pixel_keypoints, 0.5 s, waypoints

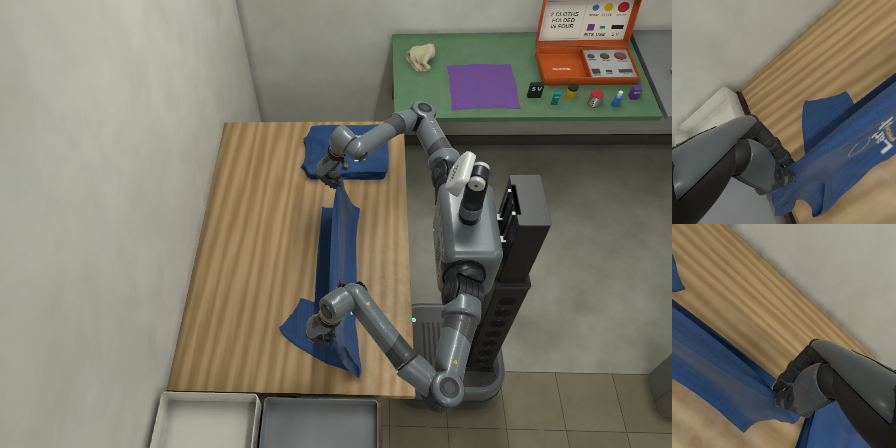R -4 -144 2015, 37 54 75, -93 19 32, 0, tips 16 37 124, 24 51 125, 6 51 125, -13 48 121. L -21 330 1678, 38 55 74, 92 -20 -33, 0, tips 16 -35 124, 24 -51 125, 6 -51 125, -13 -48 121. Base. Camera 1758, -5 -58 -81

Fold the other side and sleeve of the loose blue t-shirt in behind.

R475417514490447514485448514t505531486i498481491m500491495r500500500 L464645517484669517478670517t504467485i498519491m500510494r500500500 B500500500
